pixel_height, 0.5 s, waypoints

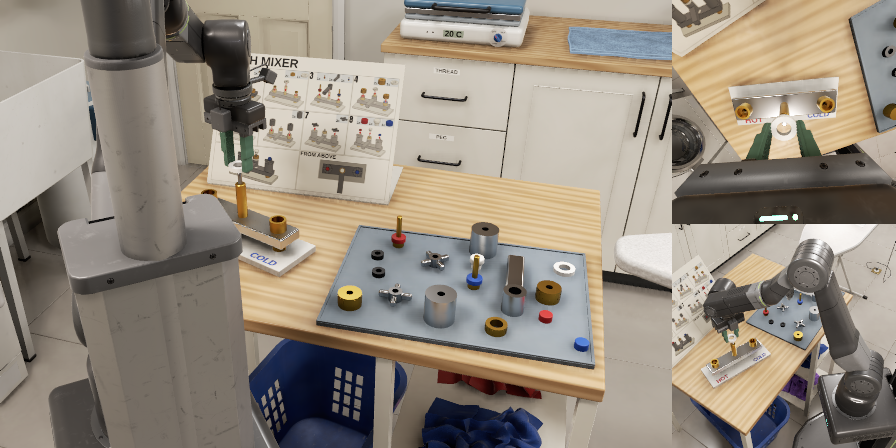R -184 565 1185, 0 100 0, 80 0 -60, 34. Base. Camera 737, 0 51 86, 100 0 0

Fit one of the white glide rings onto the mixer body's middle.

R239178138500500499490 B500500500
